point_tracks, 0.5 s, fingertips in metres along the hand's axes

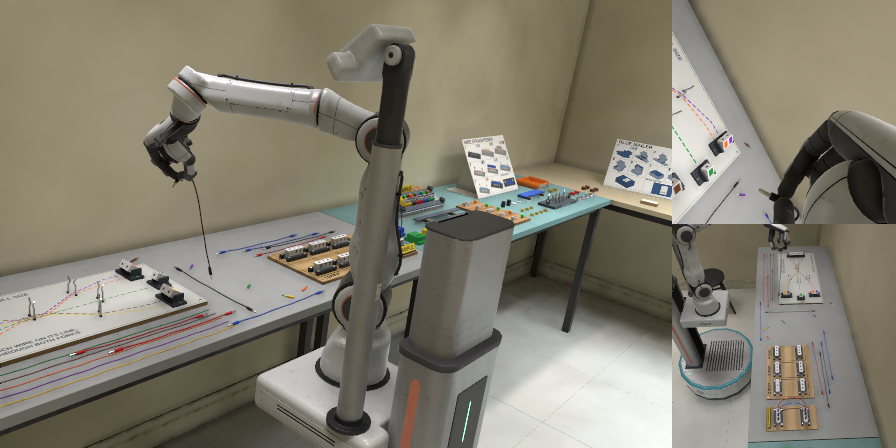R -379 -110 1592, 17 74 65, -83 -25 50, 0, tips 24 55 155, 26 76 157, 9 64 89, -14 61 79, -31 59 72. Base. Camera 785, 12 -94 -31
0: (162.5, 137.2, 1.514)
1: (182.3, 178.7, 1.587)
2: (176.5, 176.9, 1.597)
3 thumb: (0.024, 0.055, 0.155)
4 index: (0.026, 0.076, 0.157)
5 middle: (0.009, 0.064, 0.089)
6 ring: (-0.014, 0.061, 0.079)
7 little: (-0.031, 0.059, 0.072)
base: (0.000, 0.000, 0.000)

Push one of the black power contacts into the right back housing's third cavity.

0: (180.0, 135.0, 1.621)
1: (202.1, 168.4, 1.707)
2: (196.4, 166.8, 1.716)
3 thumb: (0.027, 0.068, 0.148)
4 index: (0.028, 0.064, 0.150)
5 middle: (0.009, 0.064, 0.088)
6 ring: (-0.015, 0.061, 0.080)
7 little: (-0.030, 0.059, 0.072)
